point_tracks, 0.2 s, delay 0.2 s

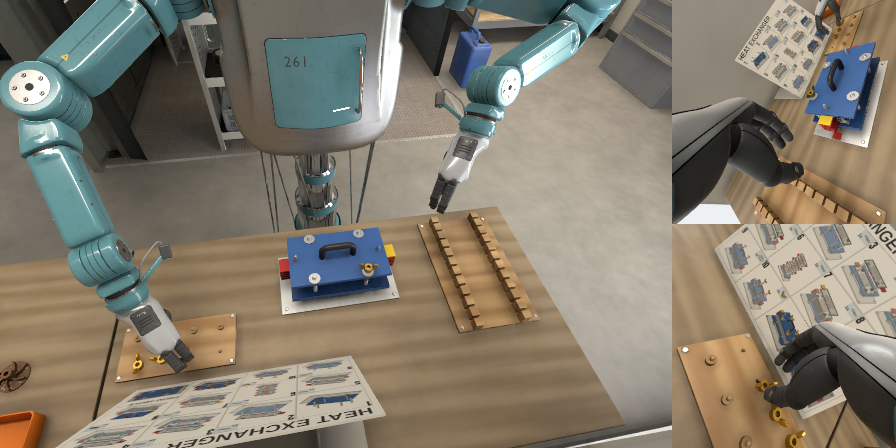R -301 236 659, -2 61 79, 61 64 -48, 33, tips 15 23 125, 24 70 125, 7 71 125. L 216 -55 708, -2 62 78, 43 -70 57, 32, tips 15 -23 124, 24 -70 125, 7 -70 125. Base. Camera 733, 2 -62 -79
0: (152.7, 322.4, 0.564)
1: (172.4, 335.7, 0.672)
2: (183.1, 358.0, 0.646)
3: (0.015, 0.023, 0.125)
4: (0.024, 0.070, 0.125)
5: (0.007, 0.071, 0.125)
10: (457.9, 150.2, 0.614)
11: (443.6, 188.2, 0.722)
12: (437.2, 204.8, 0.693)
13: (0.015, -0.023, 0.124)
14: (0.024, -0.070, 0.125)
15: (0.007, -0.070, 0.125)
base: (0.000, 0.000, 0.000)

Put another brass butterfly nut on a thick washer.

0: (152.7, 324.0, 0.569)
1: (171.8, 337.4, 0.676)
2: (182.7, 359.4, 0.651)
3: (0.015, 0.022, 0.125)
5: (0.007, 0.071, 0.126)
10: (457.9, 150.2, 0.614)
11: (443.6, 188.2, 0.722)
12: (437.3, 204.7, 0.693)
